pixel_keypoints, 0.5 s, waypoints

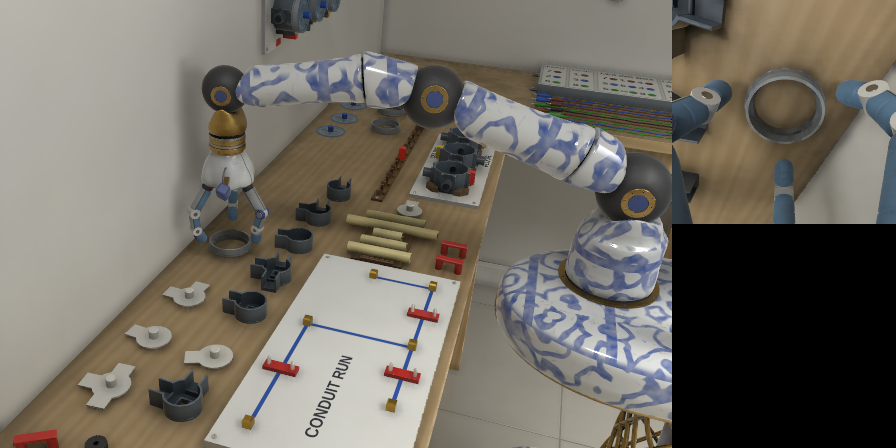R -185 7 1224, -5 87 49, -89 -26 38, 89, tips 0 -52 147, 45 26 147, -45 26 147. Base. Camera 655, 5 -87 -49

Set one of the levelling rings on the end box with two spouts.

R393429512417530515373509510t500508499i493496500m507496500 B500500500
